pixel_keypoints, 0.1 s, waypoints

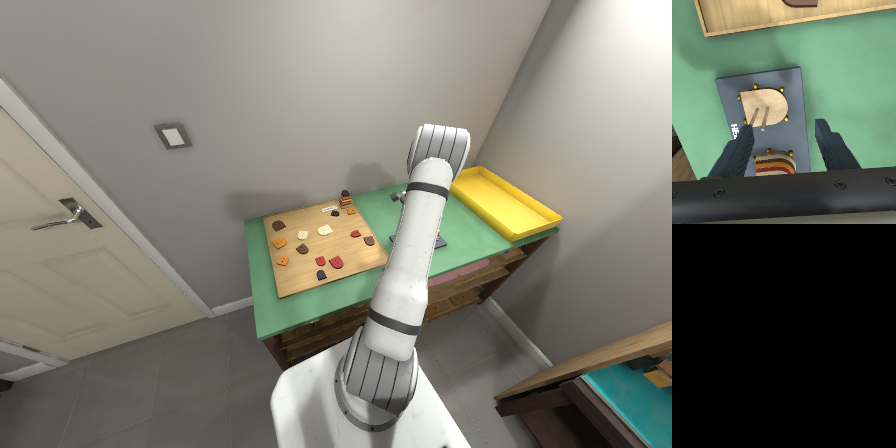R 299 -12 938, 1 70 71, -30 -68 67, 61. Base. Head -25 45. Camera 1578, 0 -71 -71

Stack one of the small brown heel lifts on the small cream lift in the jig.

R554473521553515519544496517 B501500500 E496500
